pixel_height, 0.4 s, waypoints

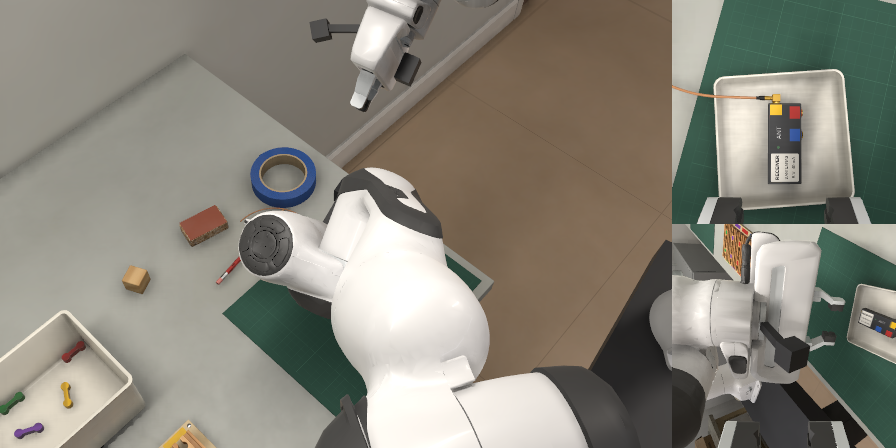R 43 734 682, -40 59 -70, 19 80 57, 22. L 1 921 547, 26 85 46, 88 -1 -48, 38. Camera 1004, 1 84 55, 100 -1 0

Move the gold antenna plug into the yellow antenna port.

R361100270 L326248117499501500500
